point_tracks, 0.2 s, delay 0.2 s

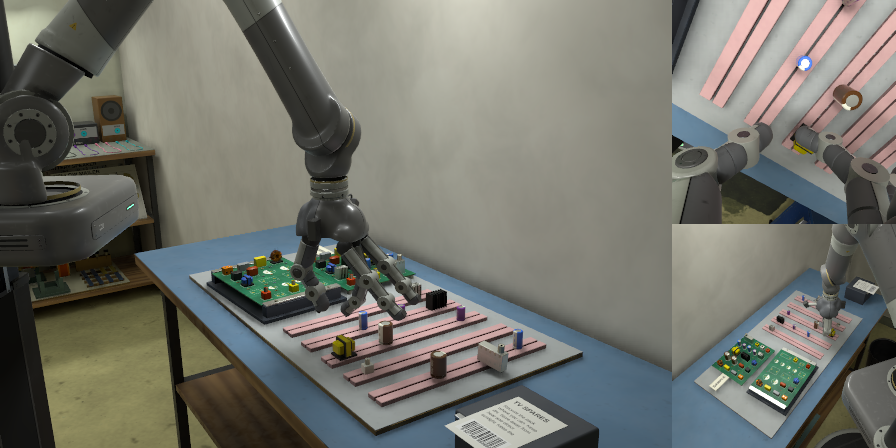R -2 125 1093, 4 96 26, 90 8 -43, 22, tips 0 -24 176, 30 124 157, 0 22 178, -30 122 160. Base. Camera 1301, -3 -96 -27
0: (330.3, 229.0, 1.061)
1: (322.0, 298.3, 1.102)
2: (345.3, 301.6, 1.083)
3: (0.000, -0.024, 0.176)
4: (0.030, 0.124, 0.157)
5: (0.000, 0.022, 0.178)
6: (-0.030, 0.122, 0.160)
base: (0.000, 0.000, 0.000)

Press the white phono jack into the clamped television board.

0: (355.6, 245.7, 0.984)
1: (349.8, 317.7, 1.031)
2: (366.8, 326.1, 0.997)
4: (0.030, 0.125, 0.156)
6: (-0.030, 0.126, 0.156)
